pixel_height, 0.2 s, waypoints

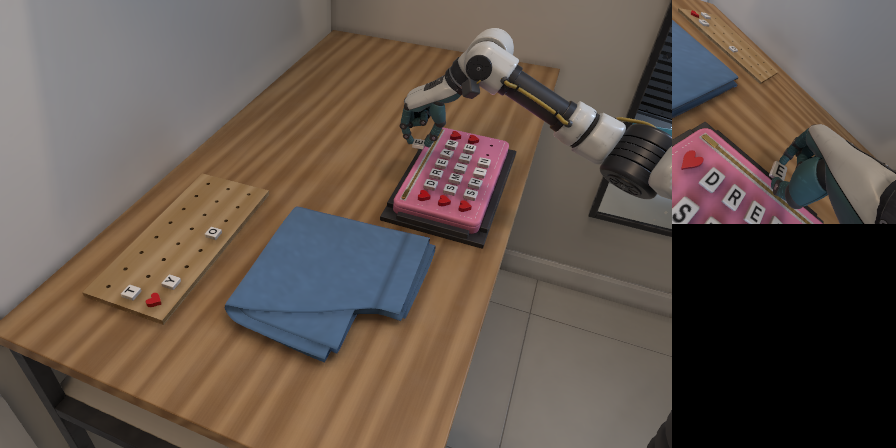R 171 610 975, -1 100 0, -96 -1 29, 10, tips 15 29 124, 15 64 125, 7 45 62, -10 42 56, -22 42 51. Base. Camera 710, 0 65 76, 100 0 0

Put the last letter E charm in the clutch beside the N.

R419139100500500500490t500507498i501493498m500500500r500500500l501499500 B457504460
